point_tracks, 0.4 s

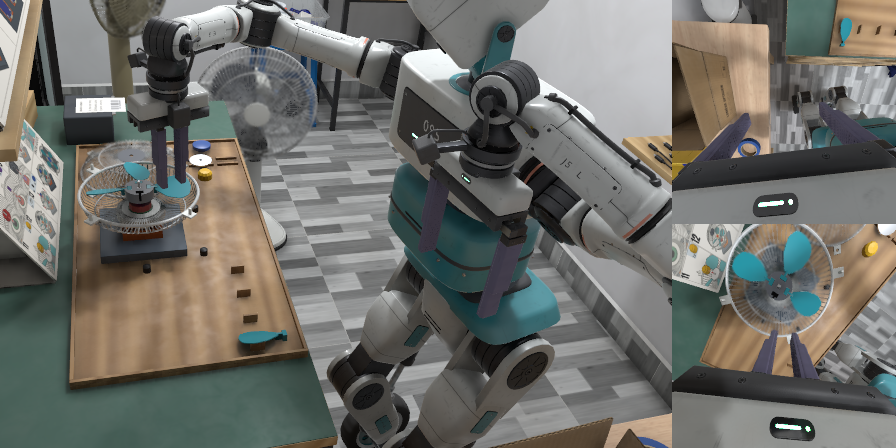R -296 -84 1232, -11 81 58, 77 -30 56, 25. L 159 65 903, -10 81 58, -45 -56 70, 128. Base. Camera 865, 10 -81 -58
0: (168.4, 116.7, 1.162)
1: (158.9, 179.8, 1.219)
2: (181.4, 173.3, 1.245)
10: (475.7, 196.5, 0.833)
11: (425.3, 239.9, 0.955)
12: (489.3, 308.3, 0.851)
base: (0.000, 0.000, 0.000)

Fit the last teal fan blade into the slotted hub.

0: (203.1, 157.0, 1.139)
1: (195.5, 221.7, 1.192)
2: (211.0, 209.9, 1.225)
10: (475.7, 196.5, 0.833)
11: (425.1, 239.9, 0.955)
12: (489.2, 308.4, 0.851)
